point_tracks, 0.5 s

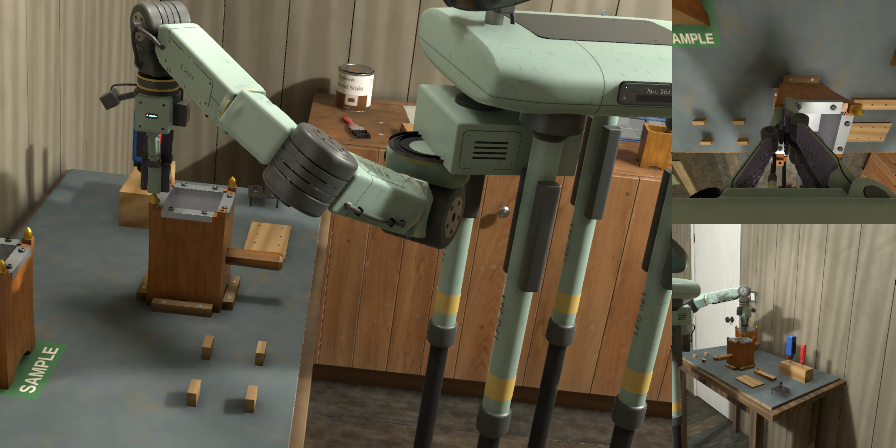R -281 -65 1584, -10 91 39, 4 -39 92, 0. Base. Camera 816, 10 -91 -39
0: (156.7, 106.9, 1.537)
1: (152.6, 183.4, 1.575)
2: (155.3, 178.9, 1.593)
base: (0.000, 0.000, 0.000)

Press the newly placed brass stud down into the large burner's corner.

0: (165.1, 94.8, 1.558)
1: (161.0, 170.6, 1.596)
2: (163.6, 166.2, 1.614)
